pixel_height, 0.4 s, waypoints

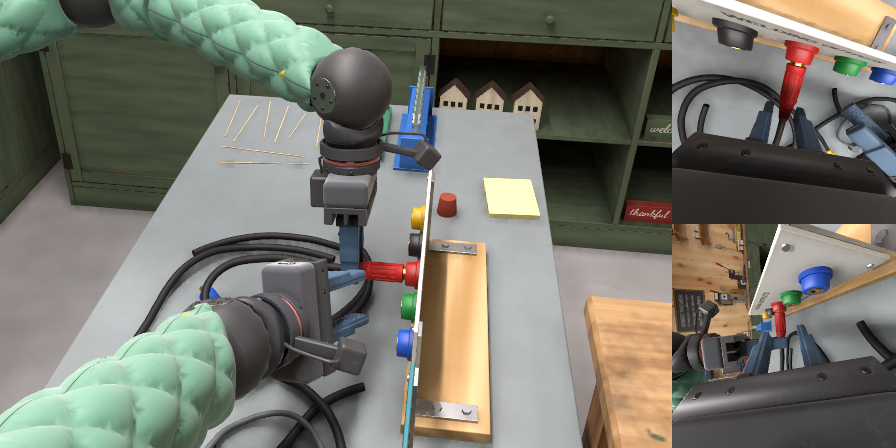R 21 521 651, 57 33 75, 8 89 -46, 36. L 21 544 740, 2 98 -20, -15 -19 -97, 29. Camera 625, 0 55 84, 100 0 0

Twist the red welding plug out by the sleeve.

R355288094527512511500 L351265081
